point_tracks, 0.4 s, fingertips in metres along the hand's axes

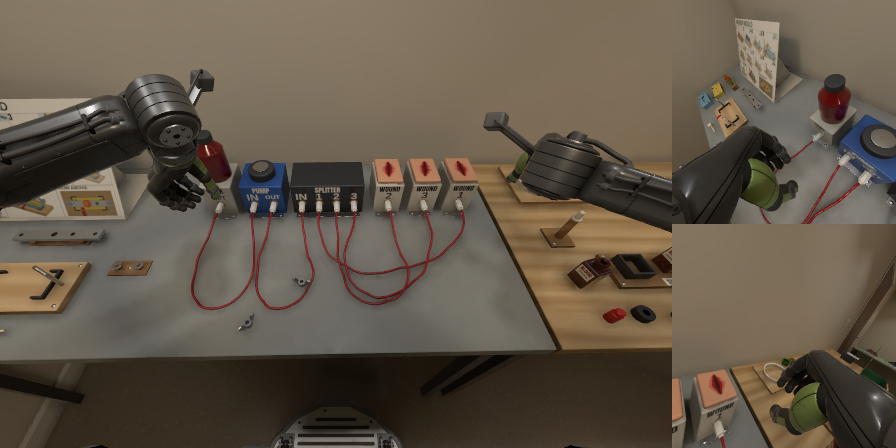R 365 -106 552, 9 22 97, 74 -66 8, 25, tips 15 27 125, 21 67 125, 4 66 125, -12 67 122, -28 69 109. L -253 -60 539, 25 49 84, 94 7 -32, 24, tips 15 -27 124, 21 -66 125, 4 -66 125, -12 -67 122, -28 -68 109. Base. Head 0 50. Camera 576, 0 -64 -77
0: (561.2, 138.5, 0.435)
1: (510.9, 177.0, 0.550)
2: (526.4, 162.5, 0.554)
3 thumb: (0.015, 0.027, 0.125)
4 index: (0.021, 0.067, 0.125)
5 middle: (0.004, 0.066, 0.125)
6 ring: (-0.012, 0.067, 0.122)
7 little: (-0.028, 0.069, 0.109)
10: (155.4, 147.9, 0.438)
11: (213.5, 192.4, 0.532)
12: (195.4, 191.7, 0.546)
13 thumb: (0.015, -0.027, 0.124)
14 index: (0.021, -0.066, 0.125)
15 middle: (0.004, -0.066, 0.125)
16 ring: (-0.012, -0.067, 0.122)
17 little: (-0.028, -0.068, 0.109)
base: (0.000, 0.000, 0.000)
head: (0.000, 0.872)

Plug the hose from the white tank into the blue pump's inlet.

0: (560.6, 138.7, 0.436)
1: (510.5, 177.1, 0.551)
2: (526.0, 162.6, 0.555)
4 index: (0.021, 0.066, 0.125)
6 ring: (-0.012, 0.068, 0.121)
7 little: (-0.027, 0.069, 0.109)
10: (148.5, 145.3, 0.424)
11: (208.6, 192.0, 0.518)
12: (190.0, 190.8, 0.532)
15 middle: (0.004, -0.067, 0.125)
16 ring: (-0.012, -0.068, 0.122)
17 little: (-0.028, -0.069, 0.109)
